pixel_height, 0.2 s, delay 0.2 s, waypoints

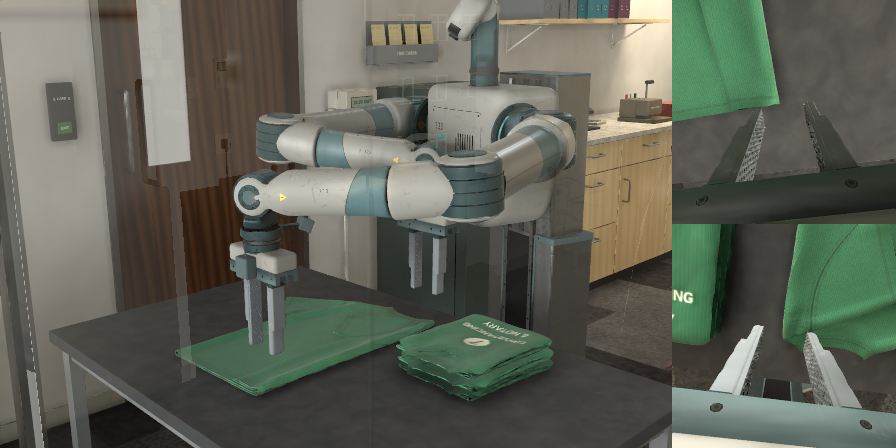R 179 505 1542, -1 100 0, -67 0 75, 48. L -129 506 1250, 0 100 0, 67 0 -75, 47. Base. Camera 610, 0 23 97, 100 2 0

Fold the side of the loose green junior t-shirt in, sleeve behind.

R415267135501500501508 L260324129500500500509 B500500499
